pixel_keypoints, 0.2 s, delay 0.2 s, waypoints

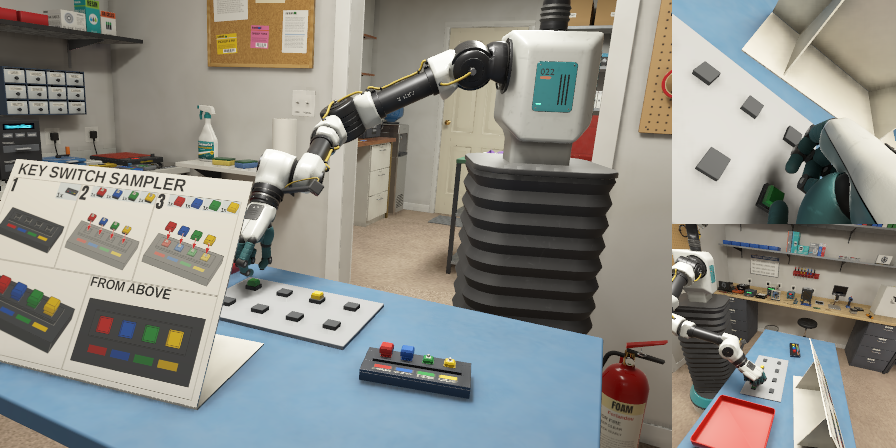R -158 98 1033, -4 97 24, -40 20 -90, 16, tips 17 25 107, 17 69 108, 7 43 75, -10 40 66, -22 39 59. Base. Camera 1234, 4 -97 -23

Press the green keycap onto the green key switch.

R418490502424574505412584500t500500500i500501499m500500500r500500500l500500500 B500500500
